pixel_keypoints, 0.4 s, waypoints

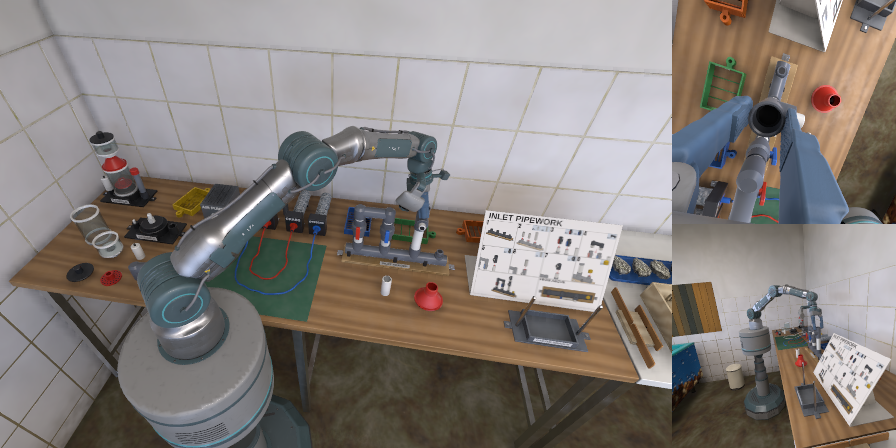R 288 -34 1178, 21 75 63, -16 66 -73, 40. Base. Camera 1031, 1 -74 -68

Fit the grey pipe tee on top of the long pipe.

R583449519585485513585500519 B500500500
